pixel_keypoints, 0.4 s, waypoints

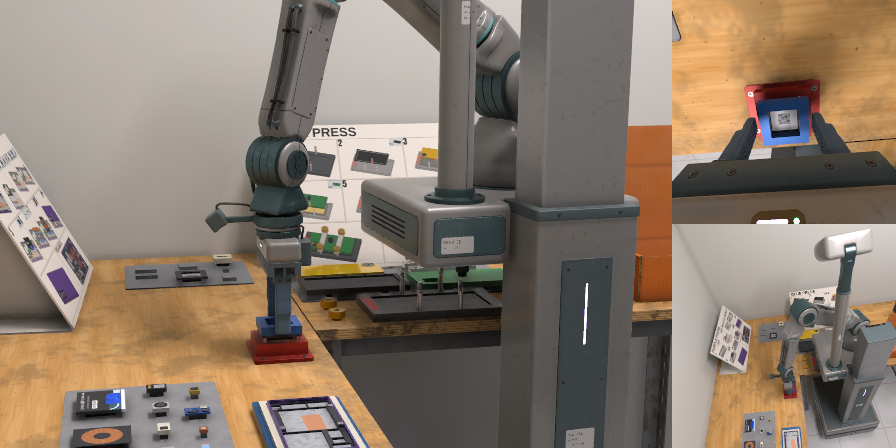R -81 134 1505, 0 98 19, -20 -19 96, 67. Base. Camera 460, 0 -98 -18

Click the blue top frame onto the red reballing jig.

R441450493 B500500500
